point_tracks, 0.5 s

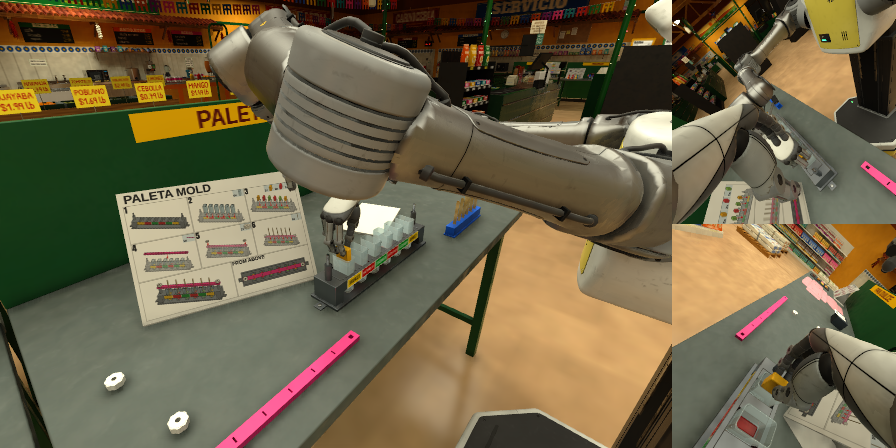R 17 55 794, 1 89 45, -62 36 -70, 12, tips 16 36 134, 26 65 135, 7 64 136, -11 45 64. L -48 -85 642, 1 90 44, -82 26 -51, 64, tips 12 -10 134, 26 -91 135, 7 -91 135, -11 -44 71. Base. Camera 1328, -1 -90 -44
0: (342.4, 199.7, 0.741)
1: (346.1, 243.3, 0.806)
2: (338.1, 248.7, 0.783)
3: (0.016, 0.036, 0.134)
4: (0.026, 0.065, 0.135)
5: (0.007, 0.064, 0.136)
6: (-0.011, 0.045, 0.064)
10: (307.4, 114.5, 0.590)
11: (291.2, 183.3, 0.620)
12: (328.4, 174.9, 0.664)
13: (0.012, -0.010, 0.134)
14: (0.026, -0.091, 0.135)
15: (0.007, -0.091, 0.135)
16: (-0.011, -0.044, 0.071)
base: (0.000, 0.000, 0.000)

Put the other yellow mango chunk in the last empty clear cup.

0: (343.2, 202.5, 0.744)
1: (344.8, 246.8, 0.805)
2: (339.8, 250.1, 0.791)
3: (0.017, 0.043, 0.133)
4: (0.025, 0.063, 0.135)
5: (0.007, 0.059, 0.134)
10: (307.4, 114.5, 0.590)
11: (291.0, 183.4, 0.620)
12: (328.5, 174.9, 0.664)
13: (0.012, -0.011, 0.134)
14: (0.026, -0.090, 0.135)
16: (-0.011, -0.044, 0.070)
